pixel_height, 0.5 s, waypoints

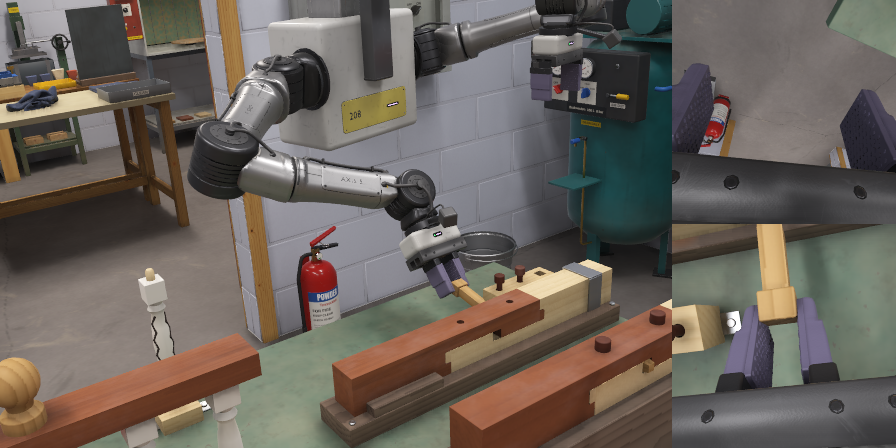R 152 531 1067, 33 78 -53, -85 0 -53, 21. L 402 269 1351, 0 100 0, -73 0 -69, 94. Base. Camera 609, -3 35 94, 100 8 0

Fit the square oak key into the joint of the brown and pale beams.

R436304053481500488479 L555088340
